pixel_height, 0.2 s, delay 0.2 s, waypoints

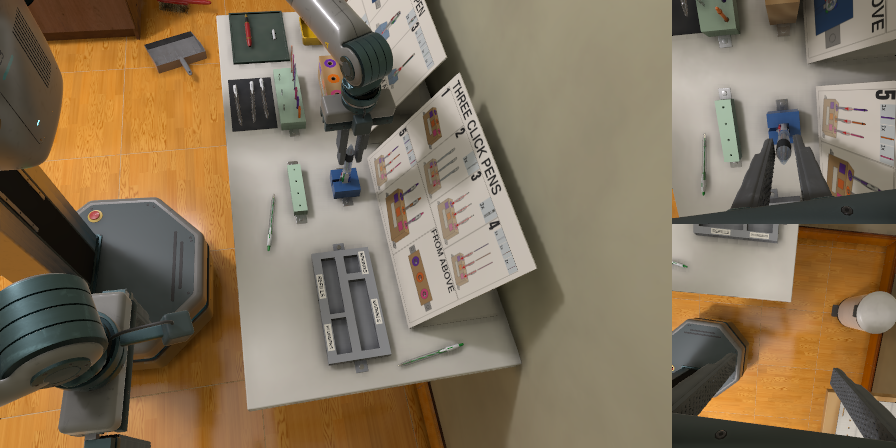R -194 635 101, 0 100 0, 11 0 -99, 128. L 91 801 594, 0 100 0, 97 0 22, 25. Camera 922, 7 88 47, 100 -8 0

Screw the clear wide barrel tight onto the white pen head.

R140385287500500500500 L349155121500387500500
